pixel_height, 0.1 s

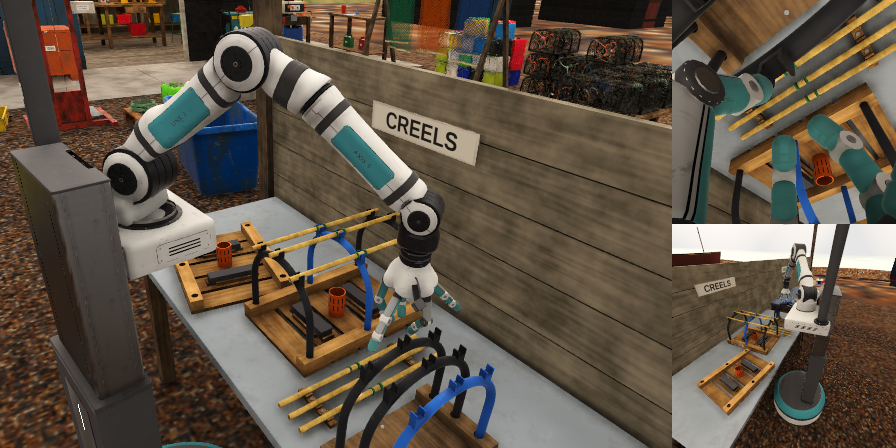R 159 636 835, -4 100 6, -58 -7 81, 35, tips 0 -26 147, 113 -37 129, 15 20 147, -15 20 147, -113 -37 129. Base. Camera 967, 2 45 89, 100 -3 0

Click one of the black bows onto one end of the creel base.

R405327324499499500501t500500500i500500500m500500500r500500500l500500500 B500500500
